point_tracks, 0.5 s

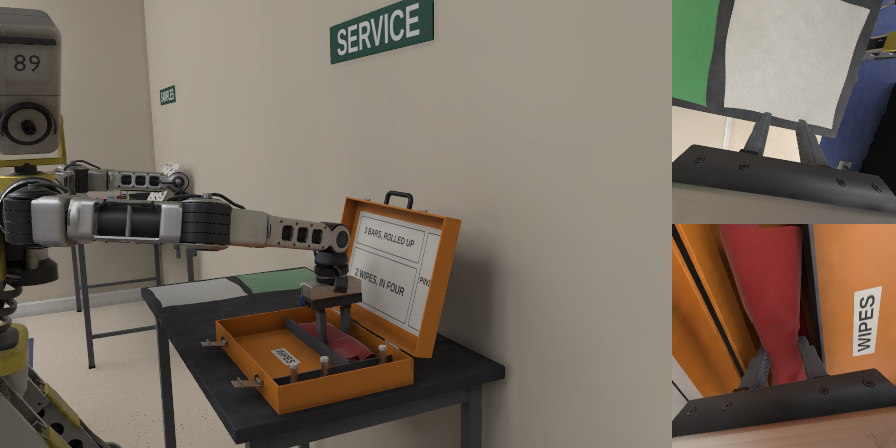R -4 233 1267, 3 99 15, -90 10 -42, 39. L -440 87 1823, 12 99 -3, -90 9 -42, 36. Base. Camera 450, -3 -99 -16
0: (331.1, 280.0, 1.249)
1: (346.1, 334.7, 1.280)
2: (320.0, 339.8, 1.255)
10: (180.9, 212.0, 1.826)
11: (175.8, 253.6, 1.811)
12: (194.8, 251.4, 1.835)
base: (0.000, 0.000, 0.000)

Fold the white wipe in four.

0: (331.2, 280.1, 1.248)
1: (348.4, 334.2, 1.282)
2: (317.6, 340.2, 1.252)
10: (180.9, 212.0, 1.827)
11: (175.8, 253.6, 1.811)
12: (194.8, 251.4, 1.835)
